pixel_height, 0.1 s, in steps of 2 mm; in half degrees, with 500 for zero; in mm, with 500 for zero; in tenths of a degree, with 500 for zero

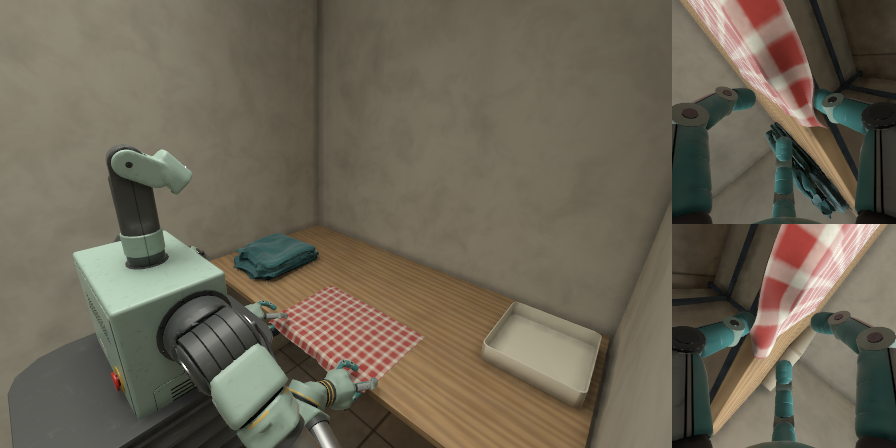R 82 713 656, 61 45 65, 31 -89 33, 57, tips 0 -38 147, 31 18 147, -31 18 147. L -199 713 932, 62 45 64, -32 89 -33, 58, tips 0 36 146, 32 -19 146, -32 -18 147. Base. Camera 1531, 1 36 93, 100 -2 0

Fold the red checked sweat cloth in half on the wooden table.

R359379411500500500492t500504499i495498499m505498499 L275315411500500500492t500495500i496503500m504502500 B500500500
